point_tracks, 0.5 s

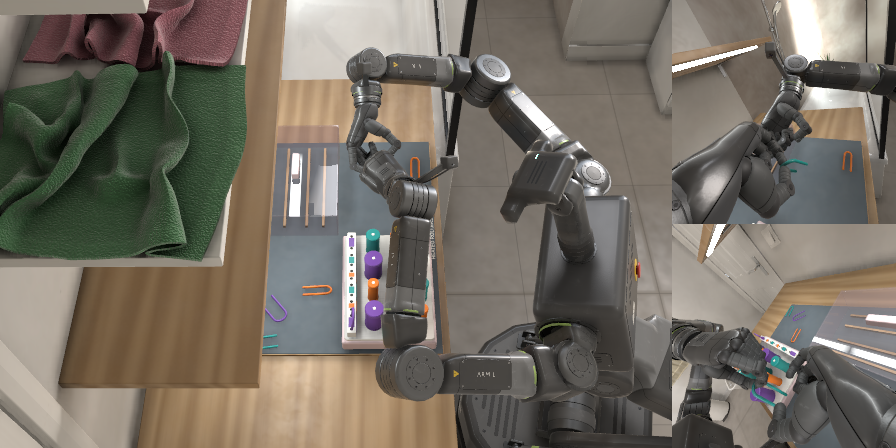R 103 -124 1636, 62 78 -13, -78 62 2, 23, tips 17 21 107, 17 73 108, 6 44 74, -10 41 65, -21 39 59. L 114 -99 1611, 14 16 98, 61 76 -21, 0, tips 18 -37 106, 19 -53 108, 7 -45 63, -10 -43 56, -22 -41 51. Base. Camera 2328, -3 -55 -83
0: (348.5, 120.9, 1.652)
1: (391.6, 157.7, 1.636)
2: (375.8, 170.4, 1.637)
3: (0.017, 0.021, 0.107)
4: (0.017, 0.073, 0.108)
5: (0.006, 0.044, 0.074)
6: (-0.010, 0.041, 0.065)
7: (-0.021, 0.039, 0.059)
10: (385.4, 161.7, 1.494)
11: (392.9, 179.2, 1.609)
12: (386.9, 172.0, 1.613)
13: (0.018, -0.037, 0.106)
14: (0.019, -0.053, 0.108)
15: (0.007, -0.045, 0.063)
16: (-0.010, -0.043, 0.056)
17: (-0.022, -0.041, 0.051)
base: (0.000, 0.000, 0.000)

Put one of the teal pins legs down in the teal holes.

0: (360.7, 113.9, 1.663)
1: (397.4, 157.1, 1.672)
2: (380.7, 167.0, 1.676)
3: (0.017, 0.022, 0.107)
4: (0.017, 0.072, 0.108)
10: (378.4, 175.0, 1.475)
11: (385.6, 196.1, 1.587)
12: (378.2, 190.1, 1.592)
13: (0.018, -0.041, 0.104)
14: (0.019, -0.049, 0.105)
16: (-0.010, -0.044, 0.056)
17: (-0.021, -0.041, 0.051)
